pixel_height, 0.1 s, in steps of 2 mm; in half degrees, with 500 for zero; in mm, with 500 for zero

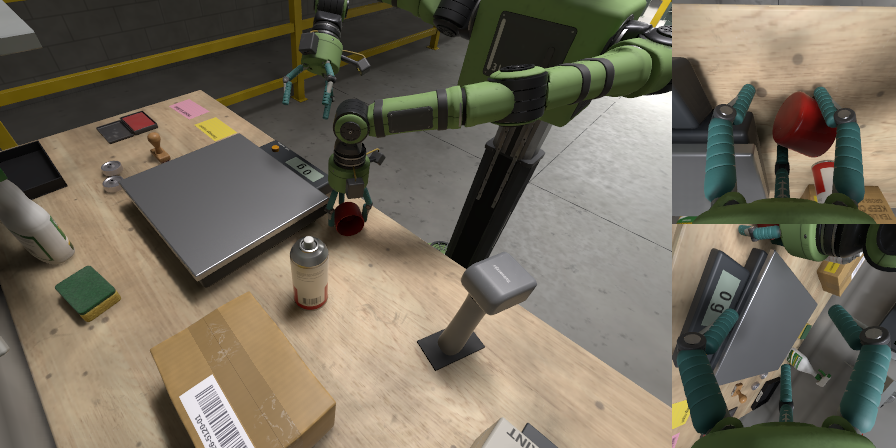R -42 360 702, -16 71 -69, 50 -54 -68, 102. L 38 544 576, 0 100 0, 95 0 -31, 73. Camera 1470, 2 71 71, 100 -3 0

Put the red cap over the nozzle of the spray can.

R311109555500500500501 L345212465501499500498
